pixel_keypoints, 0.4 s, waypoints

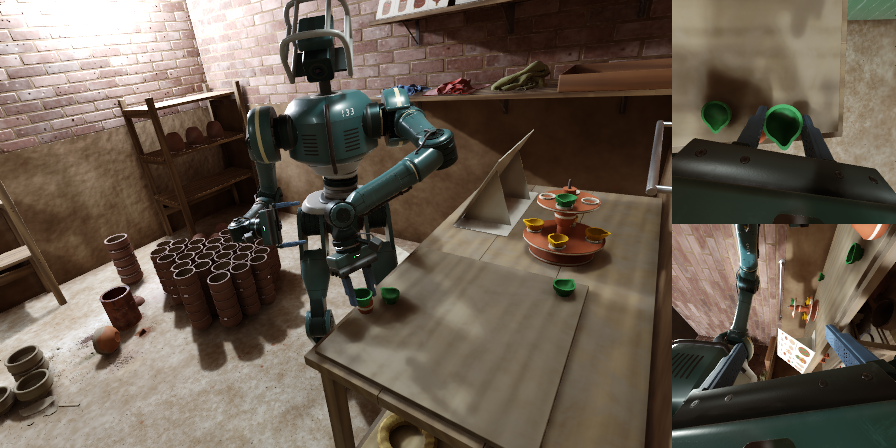R -115 -3 1143, 95 -13 -28, 15 98 8, 110. L 64 173 894, 27 94 19, -81 33 -48, 47. Base. Camera 655, -13 -89 -43

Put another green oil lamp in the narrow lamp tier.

R427504500 L545478510549554513567541508 B500500500
